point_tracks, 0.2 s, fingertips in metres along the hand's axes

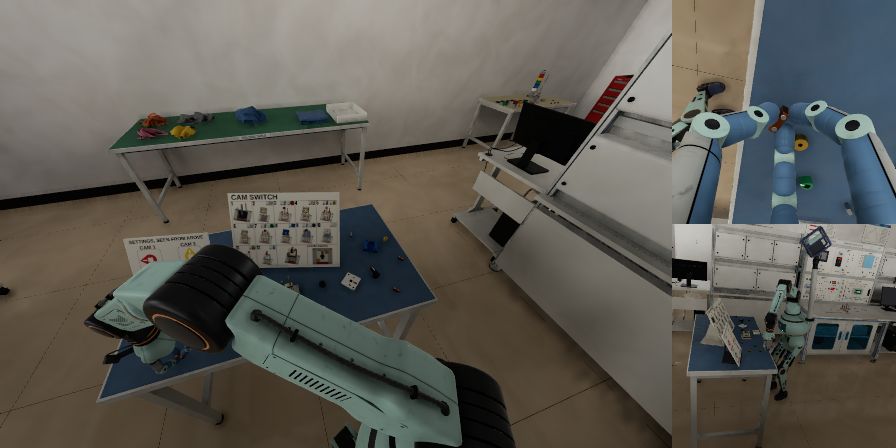R -443 367 629, 0 73 68, 0 -68 73, 9, tips 0 -13 147, 10 7 146, -10 6 146. Base. Camera 748, 0 -74 -68
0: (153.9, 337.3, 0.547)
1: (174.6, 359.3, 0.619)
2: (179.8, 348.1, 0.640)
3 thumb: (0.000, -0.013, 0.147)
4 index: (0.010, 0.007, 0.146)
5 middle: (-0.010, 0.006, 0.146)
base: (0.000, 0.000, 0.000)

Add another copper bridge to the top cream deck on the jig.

0: (159.9, 319.8, 0.532)
1: (180.4, 343.1, 0.606)
2: (185.4, 335.5, 0.620)
3 thumb: (0.000, -0.009, 0.145)
4 index: (0.007, 0.003, 0.144)
5 middle: (-0.008, 0.004, 0.144)
